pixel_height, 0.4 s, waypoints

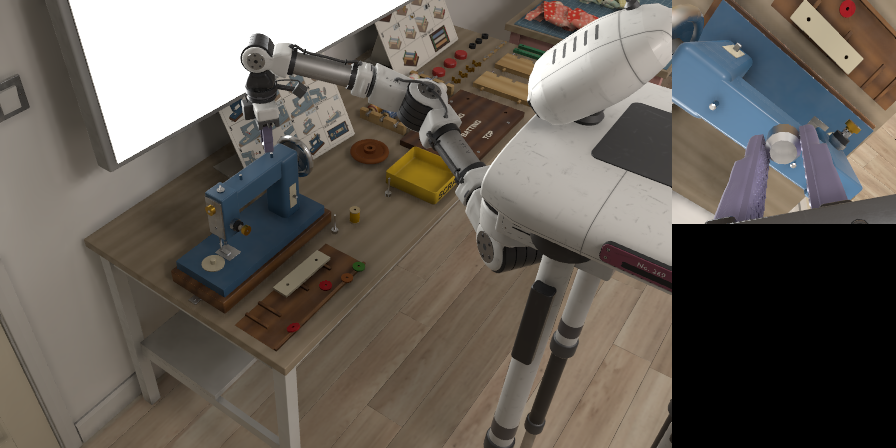R -154 923 1316, 3 100 -1, 28 -2 -96, 24. Base. Camera 1266, 0 66 75, 100 0 0

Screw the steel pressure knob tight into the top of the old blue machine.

R236155338500457502495 B500500500
